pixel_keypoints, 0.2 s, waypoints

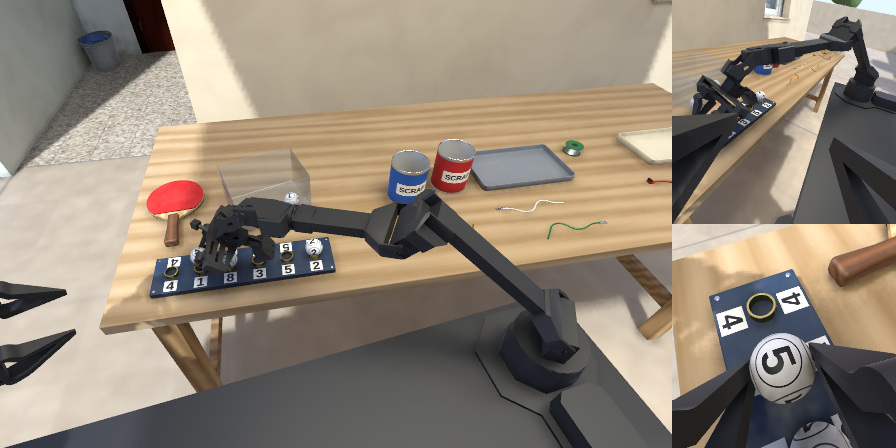R -297 72 811, -64 47 61, -1 -79 61, 37. L -360 120 482, 78 -20 59, 56 64 -53, 66. Camera 689, 0 -70 -71

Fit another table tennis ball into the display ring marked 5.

R402494480374547485378519480 L116690500231675500220599500
